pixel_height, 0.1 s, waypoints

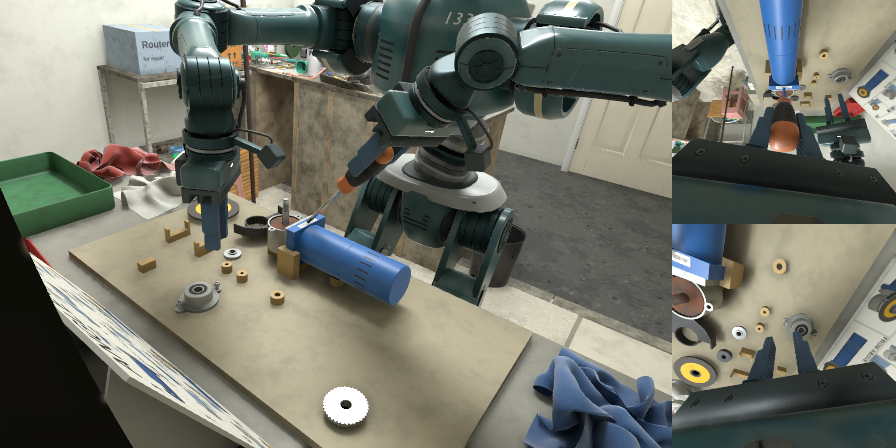R -146 330 560, -1 100 -1, -6 -1 -100, 26. L 58 218 581, -49 78 38, -75 -16 -64, 29. Base. Camera 438, 3 47 88, 100 -7 0

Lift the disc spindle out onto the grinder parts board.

R265191148500500498500 L366165218498500498471 B500500500
